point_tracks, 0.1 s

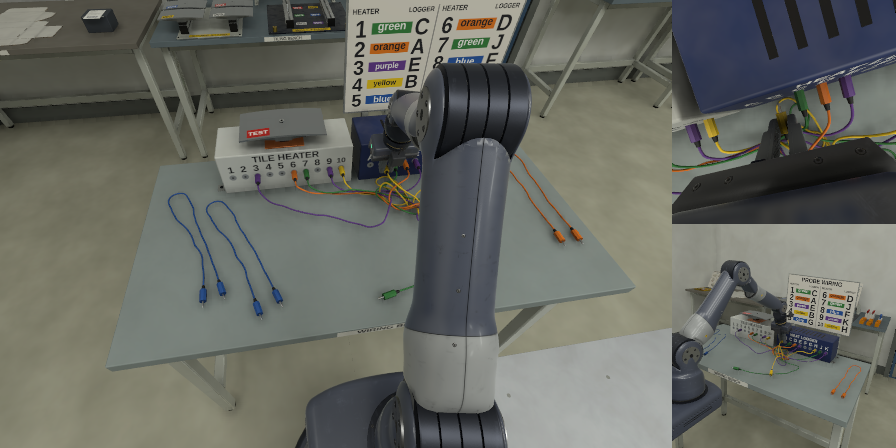R 133 -149 869, -5 36 93, 99 -11 10, 13. Base. Head -9 50. Camera 648, 1 -64 -77
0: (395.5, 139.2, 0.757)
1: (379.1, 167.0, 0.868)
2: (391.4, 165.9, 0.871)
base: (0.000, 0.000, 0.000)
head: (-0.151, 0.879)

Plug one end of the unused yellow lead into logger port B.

0: (394.2, 143.2, 0.771)
1: (380.3, 169.8, 0.882)
2: (387.7, 169.1, 0.884)
